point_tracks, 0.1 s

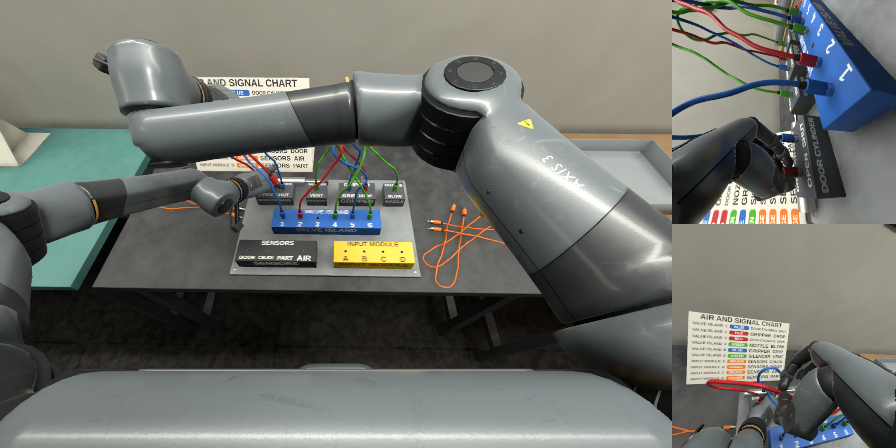R -233 -185 527, -30 35 89, 51 -73 46, 0, tips 18 35 108, 24 52 109, 6 45 63, -14 43 56. L -222 -121 825, -18 -15 97, -89 44 -10, 10, tips 15 -32 124, 24 -57 124, 6 -61 124, -15 -76 121. Base. Head 0 57. Camera 714, 0 -54 -84
0: (210.8, 80.7, 0.420)
1: (214.5, 133.4, 0.522)
2: (221.6, 127.7, 0.532)
3: (0.018, 0.035, 0.108)
4: (0.024, 0.052, 0.109)
5: (0.006, 0.045, 0.063)
6: (-0.014, 0.043, 0.056)
10: (260.6, 184.6, 0.709)
11: (259.6, 186.4, 0.824)
12: (268.5, 182.3, 0.827)
13: (0.015, -0.032, 0.124)
14: (0.024, -0.057, 0.124)
15: (0.006, -0.061, 0.124)
16: (-0.015, -0.076, 0.121)
base: (0.000, 0.000, 0.000)
head: (-0.001, 0.999)

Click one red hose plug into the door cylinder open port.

0: (210.7, 80.6, 0.420)
1: (214.5, 133.3, 0.522)
2: (221.6, 127.6, 0.531)
3: (0.019, 0.043, 0.104)
4: (0.023, 0.045, 0.106)
6: (-0.013, 0.042, 0.057)
10: (260.7, 186.0, 0.697)
11: (259.0, 187.8, 0.812)
12: (269.2, 183.0, 0.815)
13: (0.014, -0.029, 0.124)
14: (0.024, -0.060, 0.124)
15: (0.006, -0.063, 0.124)
16: (-0.015, -0.079, 0.121)
